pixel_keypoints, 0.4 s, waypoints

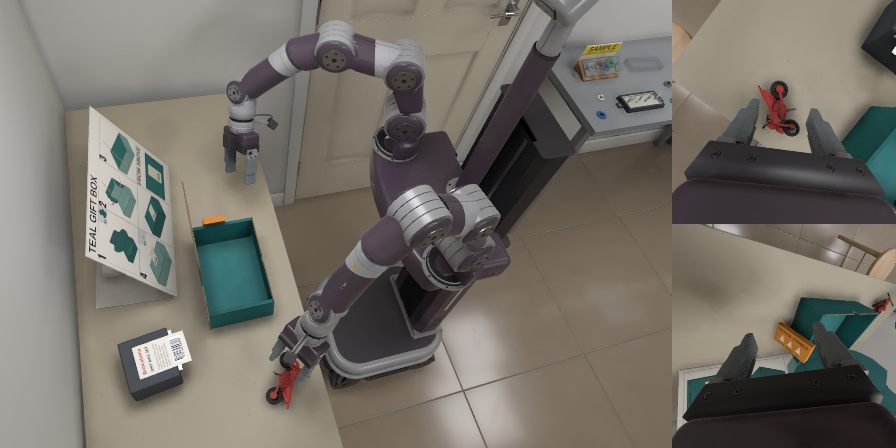R -257 -135 1395, -11 88 47, 69 41 -60, 79. L -107 316 1154, -41 71 58, -72 -64 27, 67. Base. Camera 1270, 14 -52 -84

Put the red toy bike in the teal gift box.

R397366495382422489412437506 L468663506433696500467734502 B500500500
